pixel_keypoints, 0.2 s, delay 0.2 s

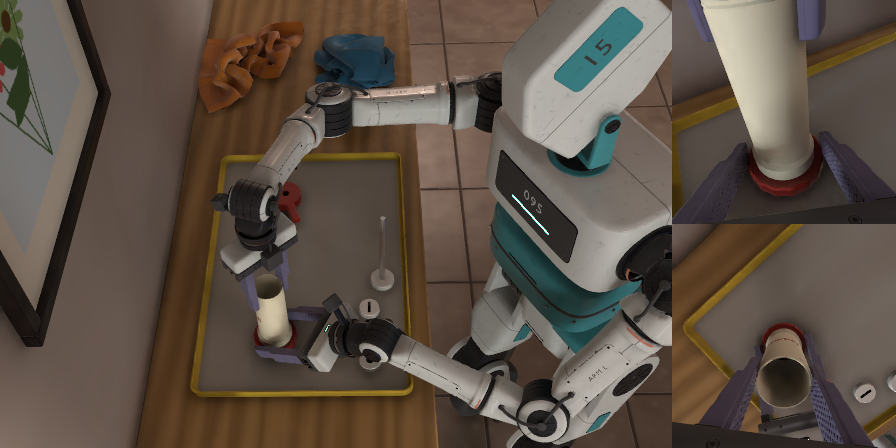R -125 126 1519, 4 63 77, 76 -52 39, 56. L -119 212 1622, -75 3 66, 45 -70 55, 84. Base. Camera 1410, -4 -63 -77

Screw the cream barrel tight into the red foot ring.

R423542501414608507449595494 L484665501451632499427689502 B500500500
